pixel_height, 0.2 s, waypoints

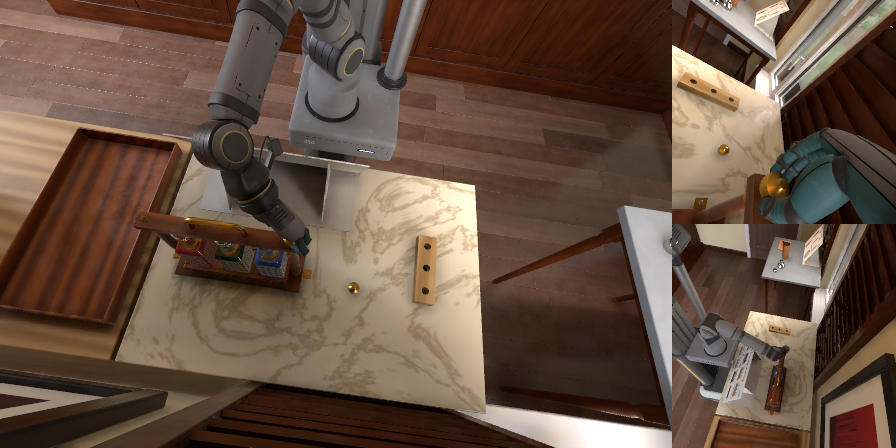R -36 547 197, 0 100 0, 74 1 -67, 21, tips 12 20 104, 20 53 105, 5 54 104. Base. Camera 802, 7 92 39, 100 -8 0

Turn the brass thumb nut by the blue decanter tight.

R291238256500571500485t502511498i499494498m500497499 B501500500
